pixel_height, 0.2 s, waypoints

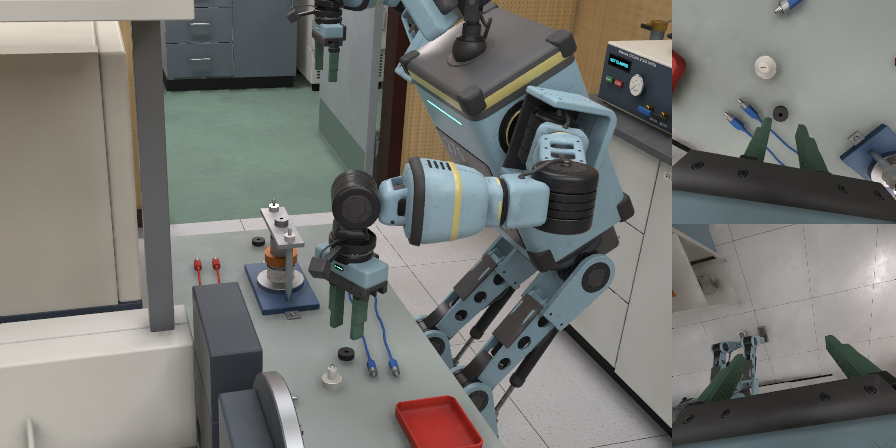R -5 501 2011, 0 100 0, -30 0 95, 110. L 44 659 1071, -1 100 0, -69 -1 73, 34. Base. Camera 716, 2 42 91, 100 -4 0

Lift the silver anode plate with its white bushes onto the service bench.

R325070215 L338288105500511500503 B500500500
